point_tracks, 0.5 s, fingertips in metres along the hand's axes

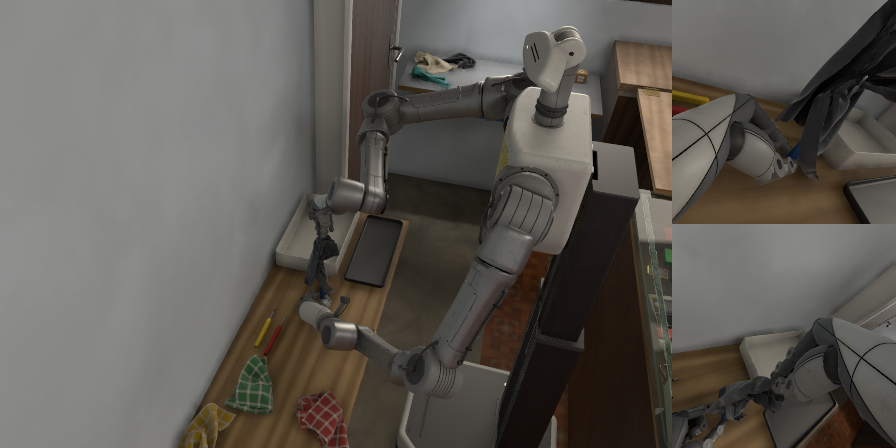R -38 20 1659, -1 75 66, -40 -61 69, 0, tips 17 41 135, 25 53 135, 6 52 136, -11 51 132. L -45 216 1781, 24 -19 95, 96 20 -21, 1, tips 16 -38 135, 17 -63 136, 7 -48 71, -11 -45 63. Base. Camera 1371, 1 -75 -66
0: (321.1, 196.3, 1.579)
1: (322.8, 232.5, 1.652)
2: (320.0, 228.0, 1.665)
3 thumb: (0.017, 0.041, 0.135)
4 index: (0.025, 0.053, 0.135)
5 middle: (0.006, 0.052, 0.136)
6 ring: (-0.011, 0.051, 0.132)
10: (308.2, 309.0, 1.667)
11: (323.2, 296.7, 1.779)
12: (316.4, 295.1, 1.783)
13 thumb: (0.016, -0.038, 0.135)
14 index: (0.017, -0.063, 0.136)
15 middle: (0.007, -0.048, 0.071)
16 ring: (-0.011, -0.045, 0.063)
base: (0.000, 0.000, 0.000)

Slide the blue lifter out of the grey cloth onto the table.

3 thumb: (0.020, 0.065, 0.125)
4 index: (0.022, 0.041, 0.130)
5 middle: (0.006, 0.045, 0.132)
10: (304.8, 310.5, 1.647)
11: (319.1, 304.1, 1.761)
12: (312.6, 302.6, 1.766)
13 thumb: (0.018, -0.052, 0.130)
14 index: (0.019, -0.048, 0.131)
15 middle: (0.007, -0.048, 0.072)
16 ring: (-0.011, -0.045, 0.064)
